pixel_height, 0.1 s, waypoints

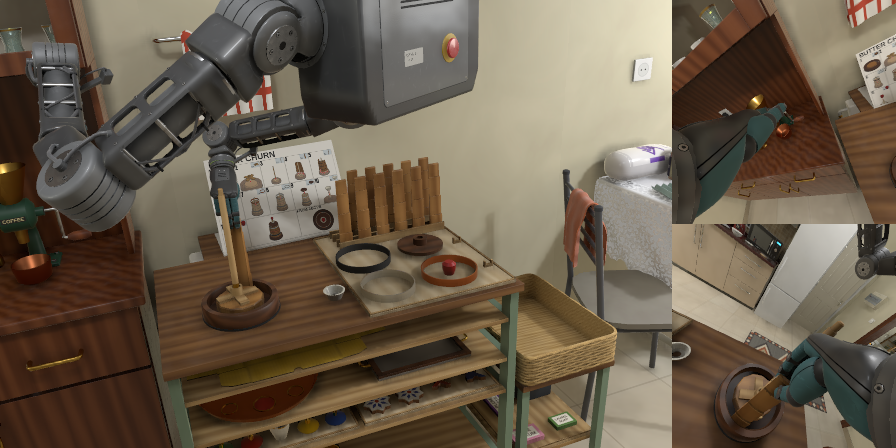R -298 537 1352, 0 100 -9, 11 -9 -99, 4, tips 15 37 125, 23 57 125, 6 55 126, -10 43 56. L -554 292 1160, 1 100 0, 62 0 -79, 28, tips 55 -104 74, 26 -143 97, 4 -150 106, -17 -142 101. Base. Camera 749, -3 38 92, 100 8 0

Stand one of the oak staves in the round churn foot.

R233222213498500500512t500493500i500508500m500508500r500500501 Lt500500500i500500500m500497496r500497496 B500500500
